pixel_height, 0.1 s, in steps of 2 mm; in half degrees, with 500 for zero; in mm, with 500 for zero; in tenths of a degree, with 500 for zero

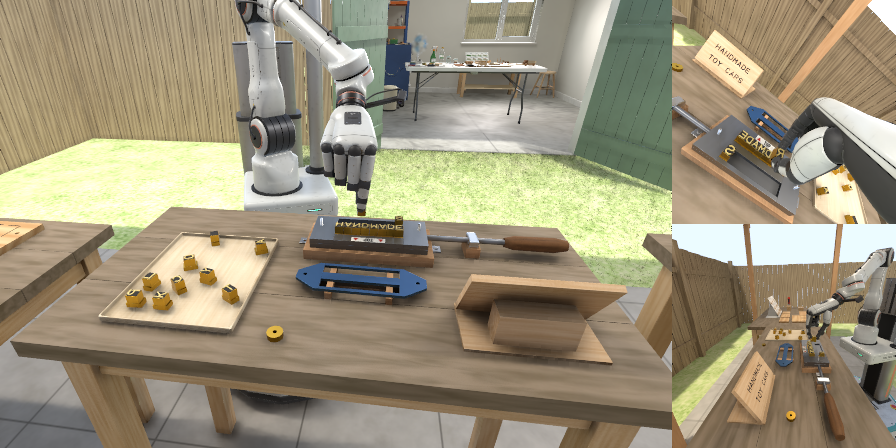R 50 330 719, 0 99 -15, -3 -15 -99, 5, tips 22 48 177, 22 84 178, 10 64 89, -14 60 80, -31 60 72. Base. Camera 1294, 0 47 88, 100 1 0

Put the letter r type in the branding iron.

R380197481499507500495t502513497i502488496m500500500r499500501l501500500 B500500500
